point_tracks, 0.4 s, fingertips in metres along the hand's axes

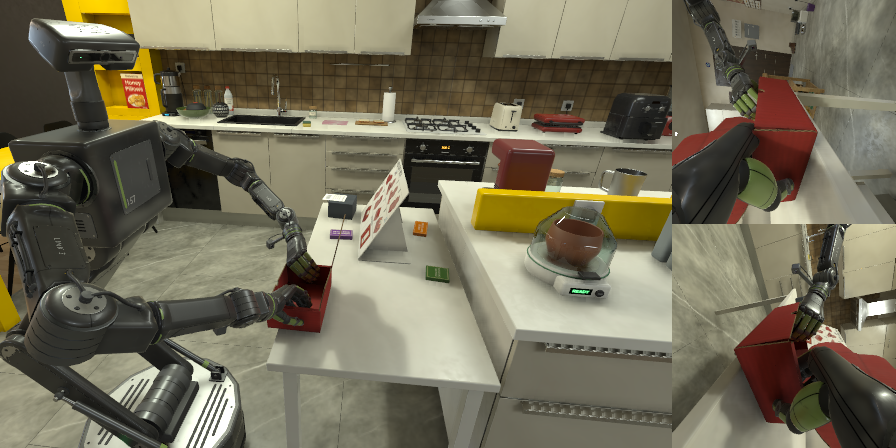R -94 242 916, 61 62 49, -6 -59 81, 10, tips 14 35 123, 21 61 124, 4 59 125, -13 58 122, -28 59 109. L -77 170 1108, 63 77 3, 25 -24 94, 4, tips 10 -33 123, 19 -51 124, 3 -52 124, -13 -53 121, -27 -56 109. Base. Camera 1394, 2 -90 -43
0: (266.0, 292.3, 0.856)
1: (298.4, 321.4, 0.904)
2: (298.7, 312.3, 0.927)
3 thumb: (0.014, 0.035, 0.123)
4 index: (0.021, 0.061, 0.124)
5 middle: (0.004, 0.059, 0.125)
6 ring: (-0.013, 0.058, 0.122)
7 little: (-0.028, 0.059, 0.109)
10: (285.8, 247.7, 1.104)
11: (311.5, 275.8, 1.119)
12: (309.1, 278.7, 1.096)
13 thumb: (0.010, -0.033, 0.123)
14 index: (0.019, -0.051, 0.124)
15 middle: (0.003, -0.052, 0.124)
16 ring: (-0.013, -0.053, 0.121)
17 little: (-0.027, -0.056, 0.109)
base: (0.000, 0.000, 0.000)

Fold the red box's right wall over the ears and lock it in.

0: (264.8, 296.0, 0.848)
1: (298.4, 319.2, 0.909)
2: (298.5, 312.4, 0.924)
3 thumb: (0.019, 0.065, 0.109)
4 index: (0.021, 0.049, 0.119)
5 middle: (0.004, 0.050, 0.121)
6 ring: (-0.012, 0.053, 0.120)
10: (284.2, 253.0, 1.113)
11: (310.1, 280.8, 1.123)
12: (307.9, 283.3, 1.104)
13 thumb: (0.019, -0.066, 0.108)
14 index: (0.019, -0.036, 0.117)
15 middle: (0.004, -0.044, 0.120)
16 ring: (-0.012, -0.048, 0.119)
17 little: (-0.027, -0.055, 0.109)
